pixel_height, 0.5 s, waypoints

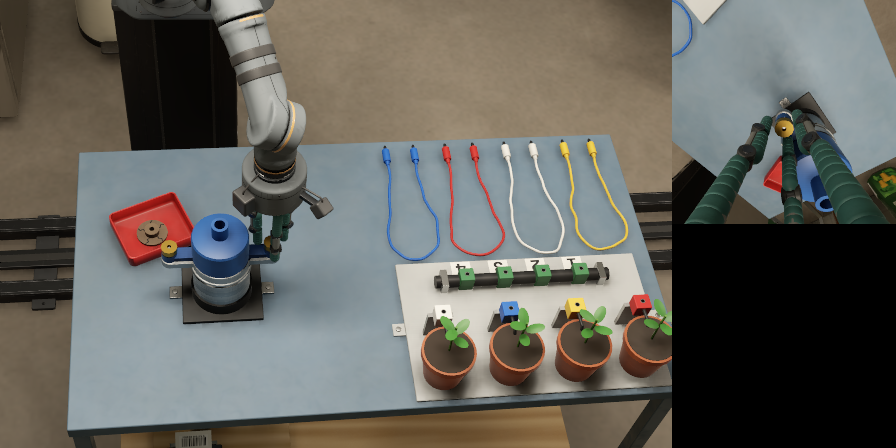R -2 1486 1027, 0 100 0, 20 0 -98, 35. Camera 1634, 6 81 58, 100 -7 0

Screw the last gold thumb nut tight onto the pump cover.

R271241148500362500500
